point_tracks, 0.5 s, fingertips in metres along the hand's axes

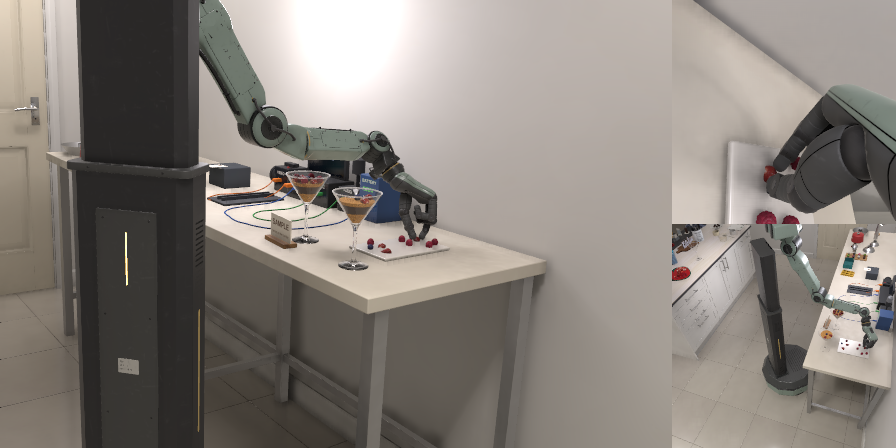R 222 25 1908, -1 99 -12, 100 2 7, 0, tips 19 42 149, 22 67 150, 8 52 88, -13 48 78. Base. Camera 478, 5 -97 -23
0: (417.1, 188.3, 1.922)
1: (413.7, 232.1, 1.907)
2: (421.0, 232.2, 1.909)
3 thumb: (0.019, 0.042, 0.149)
4 index: (0.022, 0.067, 0.150)
5 middle: (0.008, 0.052, 0.088)
6 ring: (-0.013, 0.048, 0.078)
base: (0.000, 0.000, 0.000)

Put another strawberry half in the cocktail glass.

0: (417.3, 188.7, 1.923)
1: (415.9, 232.7, 1.907)
2: (423.0, 232.5, 1.911)
3 thumb: (0.019, 0.042, 0.148)
4 index: (0.021, 0.067, 0.150)
6 ring: (-0.013, 0.048, 0.077)
